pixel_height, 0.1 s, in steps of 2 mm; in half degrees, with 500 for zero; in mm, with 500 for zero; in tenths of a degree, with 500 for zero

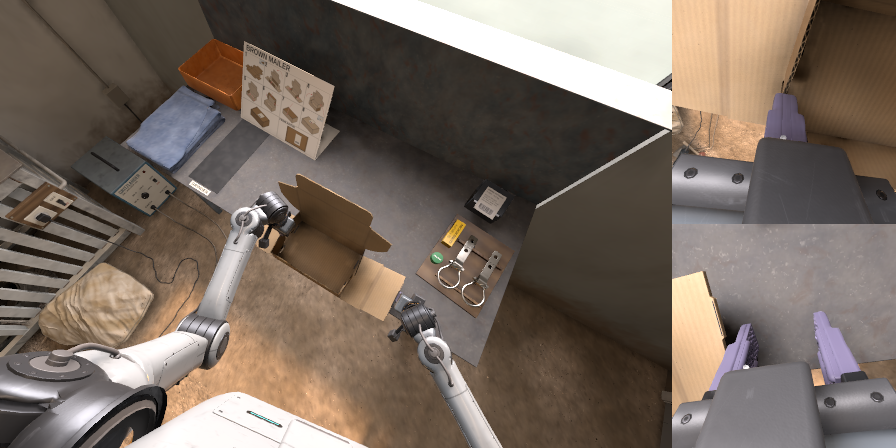R 240 885 68, 17 94 29, 86 1 -52, 56. L -185 846 303, -5 100 3, 85 6 -53, 0. Base. Camera 1730, 0 93 36, 100 0 0

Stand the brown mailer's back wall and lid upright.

R406299426500500499500 L283231439499500500500 B500500500
